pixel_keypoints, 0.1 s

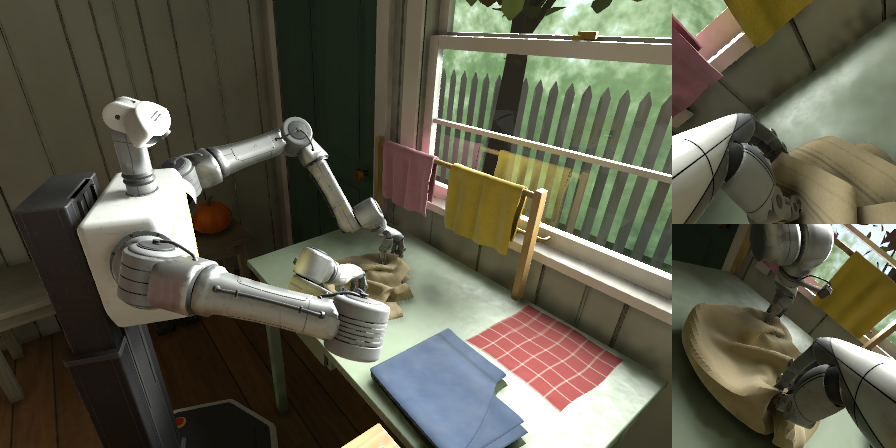R 44 212 1198, 16 82 56, 75 -46 47, 0, tips 19 51 131, 26 63 136, 5 61 135, -11 56 132. L 193 125 1428, -2 90 43, -79 25 -56, 44, tips 14 -21 133, 24 -80 135, 7 -83 135, -12 -82 131. Base. Camera 1598, -2 -89 -46

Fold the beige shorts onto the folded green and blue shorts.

R508559500511608500516603500t503529483i495475489m500488494 L555507501551553510555551492t503465490i499518496m500511498r500505500 B500500500
